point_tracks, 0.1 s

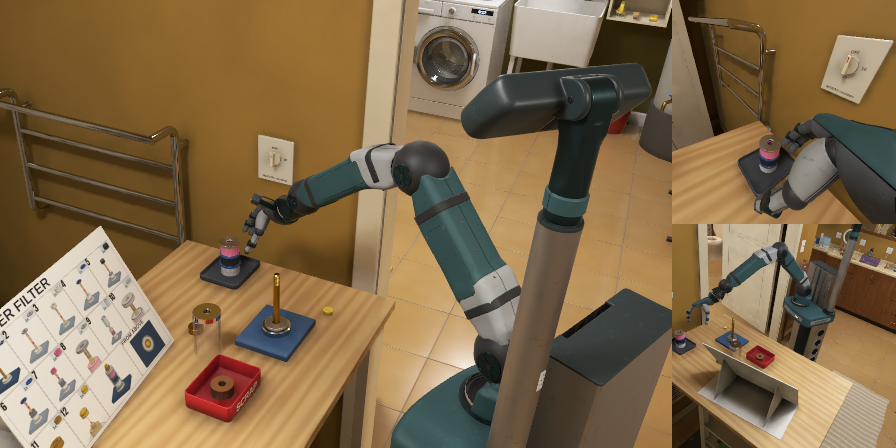R -206 34 1662, -57 74 36, -10 -50 86, 76, tips 15 1 124, 21 92 125, 4 92 125. Base. Camera 1020, 5 -87 -50
0: (274.9, 198.7, 1.619)
1: (247.5, 247.9, 1.620)
2: (247.6, 227.1, 1.703)
3: (0.015, 0.001, 0.124)
4: (0.021, 0.092, 0.125)
5: (0.004, 0.092, 0.125)
base: (0.000, 0.000, 0.000)

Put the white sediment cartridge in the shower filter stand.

0: (271.8, 196.4, 1.668)
1: (245.0, 243.8, 1.672)
2: (246.2, 223.4, 1.755)
